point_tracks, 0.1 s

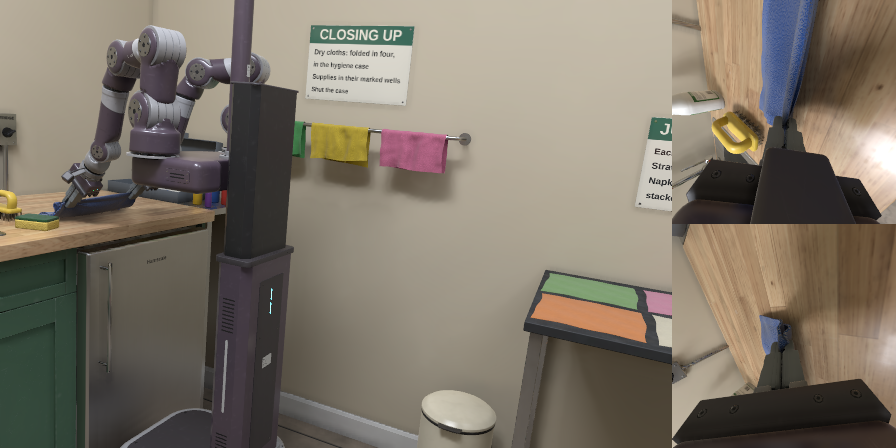R -697 -102 1862, -68 62 40, 60 78 -19, 6. L -801 -67 1636, -66 64 40, 62 76 -20, 7. Base. Camera 1270, 9 -98 -18
0: (150.5, 170.1, 1.814)
1: (129.5, 190.3, 1.864)
2: (133.5, 196.1, 1.859)
10: (87.7, 173.7, 1.588)
11: (71.2, 204.1, 1.633)
12: (66.4, 197.3, 1.638)
base: (0.000, 0.000, 0.000)

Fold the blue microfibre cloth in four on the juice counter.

0: (155.9, 176.0, 1.809)
1: (134.4, 195.5, 1.859)
2: (138.1, 201.2, 1.854)
10: (93.3, 180.4, 1.580)
11: (75.7, 209.5, 1.627)
12: (71.5, 203.3, 1.631)
